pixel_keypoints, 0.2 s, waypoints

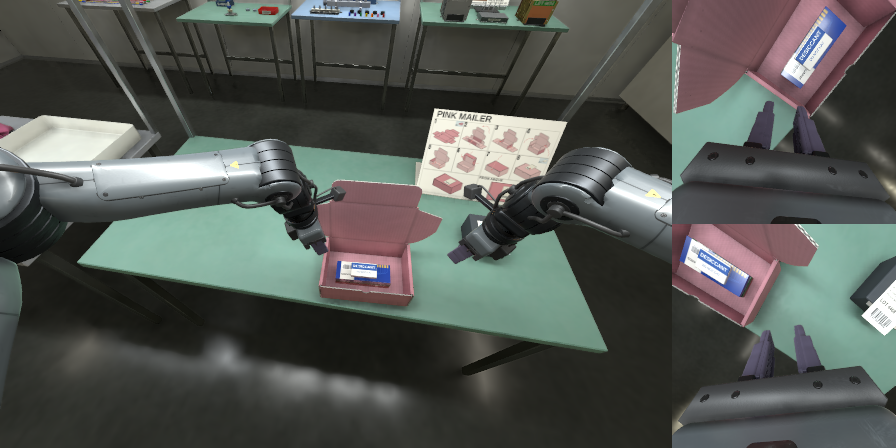R 288 66 586, -13 44 89, 81 -47 36, 30. L -41 49 632, 21 52 83, 33 76 -56, 29. Base. Head 8 52. Camera 710, 0 -61 -79

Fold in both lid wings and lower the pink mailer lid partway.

R653478526612528511621505525 L451475478471527485464504483 B500500500
